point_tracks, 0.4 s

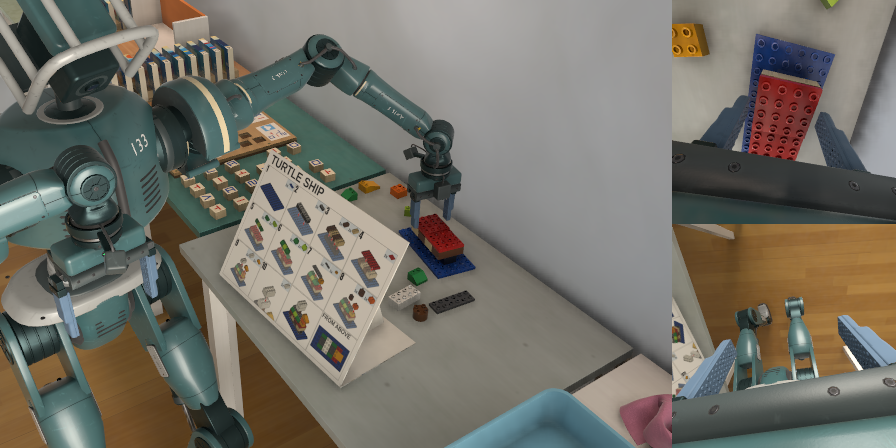R -306 113 1032, -1 82 57, -73 38 -57, 110. L 217 -14 1722, -1 82 57, 92 -22 32, 72. Base. Camera 1795, 1 -82 -57
0: (96.5, 234.2, 0.964)
1: (152.3, 285.1, 1.069)
2: (67.2, 327.5, 0.995)
10: (434.4, 172.1, 1.654)
11: (447.6, 212.8, 1.737)
12: (412.1, 221.4, 1.708)
base: (0.000, 0.000, 0.000)

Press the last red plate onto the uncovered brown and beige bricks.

0: (96.6, 234.4, 0.964)
1: (152.5, 285.2, 1.069)
2: (67.4, 327.7, 0.995)
10: (434.6, 168.5, 1.652)
11: (441.5, 211.3, 1.729)
12: (419.1, 216.7, 1.710)
